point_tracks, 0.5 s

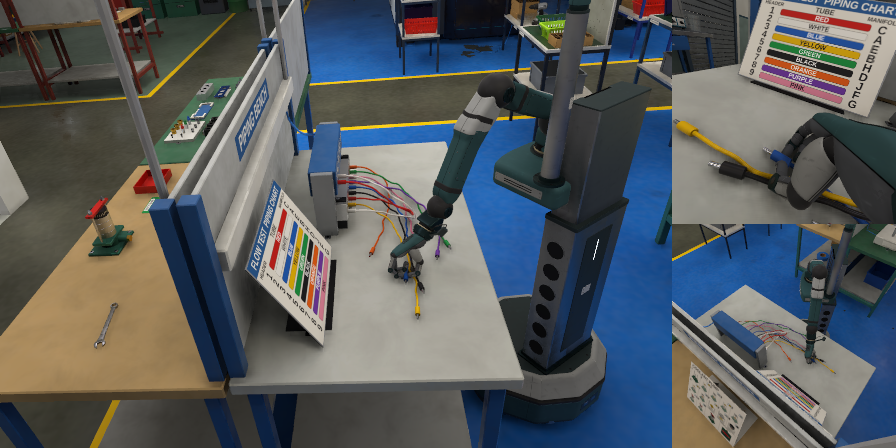R 207 166 1464, 7 99 9, -100 7 6, 2, tips 18 34 105, 18 58 107, 6 43 71. Base. Camera 964, -9 -83 -55
0: (402.4, 238.8, 1.454)
1: (408.6, 278.7, 1.464)
2: (401.2, 279.1, 1.465)
3: (0.018, 0.034, 0.105)
4: (0.018, 0.058, 0.107)
5: (0.006, 0.043, 0.071)
base: (0.000, 0.000, 0.000)

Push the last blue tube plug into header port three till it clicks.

0: (401.8, 231.0, 1.439)
1: (407.7, 271.5, 1.448)
2: (400.8, 271.9, 1.449)
3: (0.021, 0.054, 0.095)
4: (0.022, 0.040, 0.095)
5: (0.006, 0.044, 0.066)
